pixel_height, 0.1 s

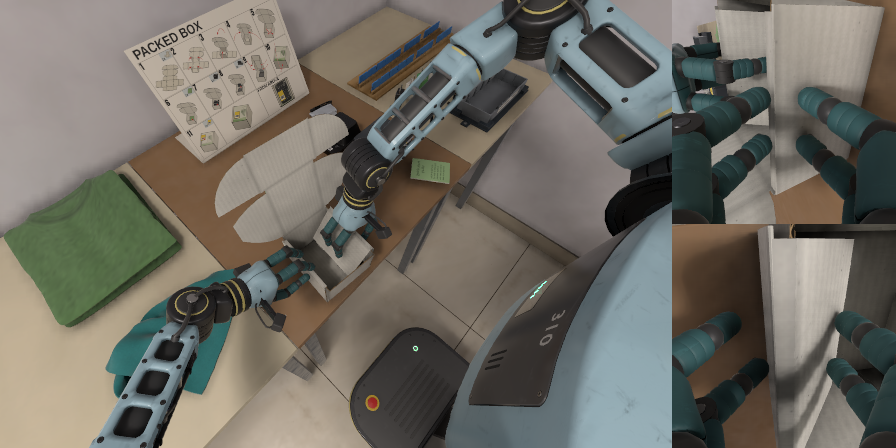R 11 606 318, -14 98 -11, -75 -18 -64, 59, tips 19 -35 131, 19 40 131, -19 39 131, -19 -19 131. L -85 570 235, 66 50 56, -38 87 -32, 16, tips 19 16 131, 19 -16 131, -19 -16 131, -19 17 131. Base. Camera 654, -2 86 51, 100 2 0

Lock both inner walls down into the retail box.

R348236047501500499501t500500500i500500500m500499500r500506500 L300266082499500501485t500500500i500505498m500505499 B500500500
